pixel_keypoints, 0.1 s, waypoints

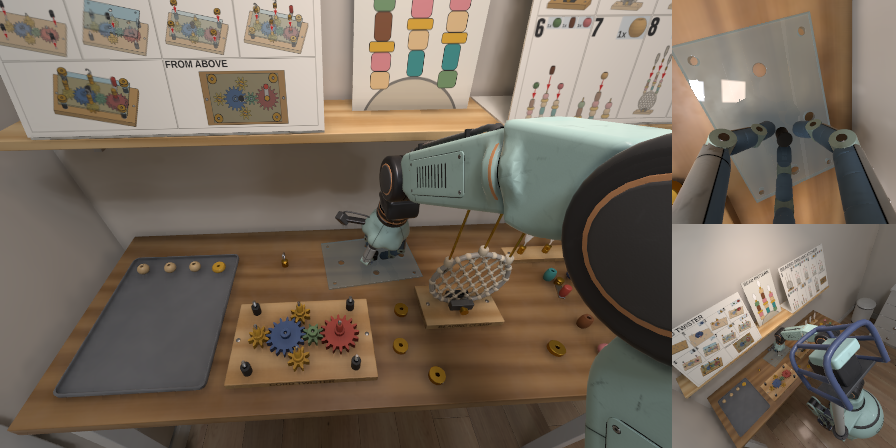R 89 67 665, -10 56 82, 61 -62 49, 24, tips 0 -20 147, 17 10 147, -17 10 146. Base. Head -3 42. Camera 518, 0 -74 -67

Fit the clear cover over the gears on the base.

R550499499533550504542534496t500505500i496498500m504497500 B500500500 E499500
